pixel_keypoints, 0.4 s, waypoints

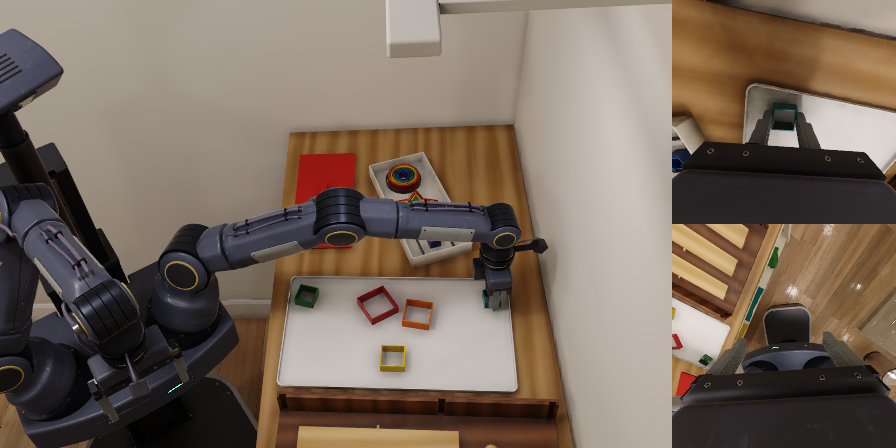R -297 267 1203, 7 67 74, -84 44 -31, 110. L 333 151 1624, 8 66 74, 5 74 -67, 33. Base. Camera 1358, -8 -67 -74

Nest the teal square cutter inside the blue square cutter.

R291689500349719500274781500 L659544493656611495653585492 B500500500
